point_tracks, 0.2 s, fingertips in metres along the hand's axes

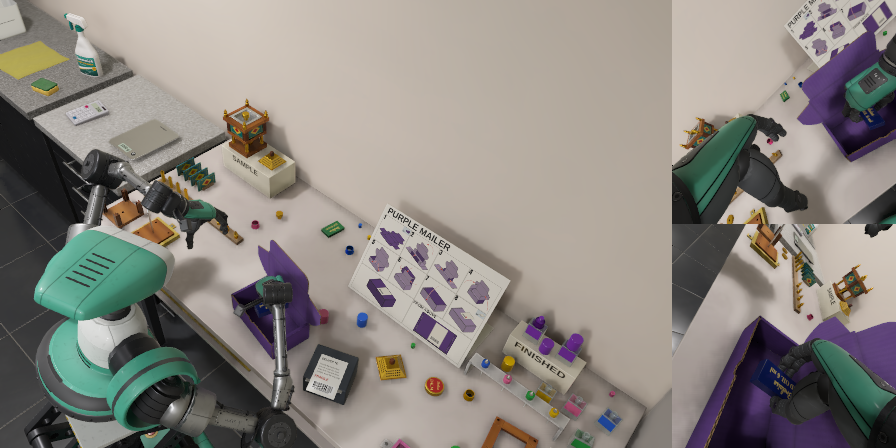R -186 232 1627, 9 63 77, -44 -67 60, 30, tips 14 24 124, 24 69 125, 6 69 125, -10 43 56, -22 42 51. L -350 35 1551, -6 69 72, -78 42 -46, 87, tips 15 4 124, 24 -98 125, 6 -98 125, -10 -40 66, -21 -39 60. Base. Camera 2267, 5 -70 -71
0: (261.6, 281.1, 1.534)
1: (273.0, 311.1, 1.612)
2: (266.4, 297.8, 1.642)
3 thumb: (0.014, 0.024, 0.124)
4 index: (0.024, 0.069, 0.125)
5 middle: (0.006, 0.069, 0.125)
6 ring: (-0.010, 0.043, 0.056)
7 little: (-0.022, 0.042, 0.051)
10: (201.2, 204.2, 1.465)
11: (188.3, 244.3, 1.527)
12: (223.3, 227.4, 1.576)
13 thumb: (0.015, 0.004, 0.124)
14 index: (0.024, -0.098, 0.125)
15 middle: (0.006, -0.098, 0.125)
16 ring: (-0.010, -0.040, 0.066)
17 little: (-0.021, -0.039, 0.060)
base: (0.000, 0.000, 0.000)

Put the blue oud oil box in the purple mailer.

0: (264.0, 288.7, 1.563)
1: (274.2, 315.8, 1.645)
2: (269.7, 306.6, 1.666)
3 thumb: (0.014, 0.031, 0.123)
4 index: (0.023, 0.066, 0.124)
5 middle: (0.006, 0.065, 0.124)
10: (201.3, 204.2, 1.465)
11: (188.4, 244.3, 1.527)
12: (223.4, 227.4, 1.577)
